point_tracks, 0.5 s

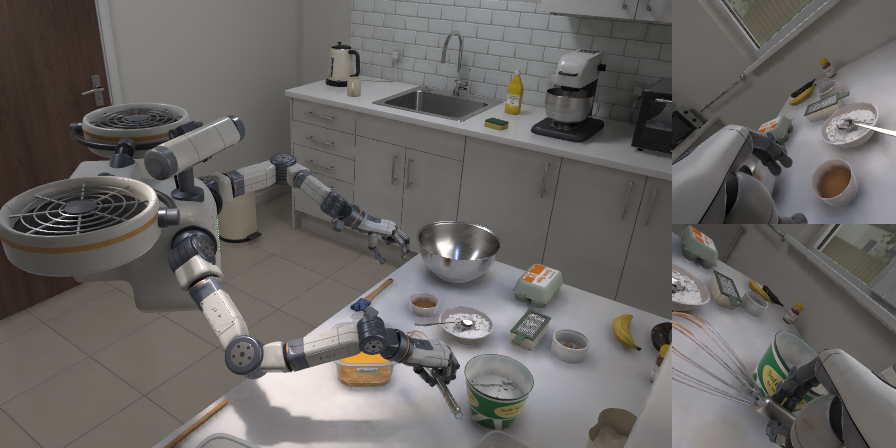R 225 338 1301, 31 83 47, 93 -37 5, 13, tips 16 31 124, 23 59 126, 5 60 125, -10 43 56, -22 42 51. L 159 93 1670, 36 87 33, -92 28 27, 48, tips 15 -15 124, 24 -78 125, 6 -78 125, -10 -41 66, -21 -39 59. Camera 975, 1 -90 -44
0: (424.9, 337.2, 1.244)
1: (430.8, 380.5, 1.300)
2: (444.8, 374.6, 1.302)
3: (0.016, 0.031, 0.124)
4: (0.023, 0.059, 0.126)
5: (0.005, 0.060, 0.125)
6: (-0.010, 0.043, 0.056)
7: (-0.022, 0.042, 0.051)
10: (376.9, 219.0, 1.630)
11: (380.1, 259.5, 1.679)
12: (403.0, 253.0, 1.660)
13: (0.015, -0.015, 0.124)
14: (0.024, -0.078, 0.125)
15: (0.006, -0.078, 0.125)
16: (-0.010, -0.041, 0.066)
17: (-0.021, -0.039, 0.059)

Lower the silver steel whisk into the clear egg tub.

0: (423.8, 334.2, 1.242)
1: (432.9, 376.5, 1.298)
2: (441.3, 372.8, 1.299)
3: (0.018, 0.060, 0.112)
4: (0.021, 0.044, 0.119)
5: (0.005, 0.046, 0.119)
7: (-0.021, 0.041, 0.051)
10: (376.9, 219.0, 1.630)
11: (380.0, 259.5, 1.679)
12: (403.0, 253.0, 1.660)
17: (-0.022, -0.039, 0.059)
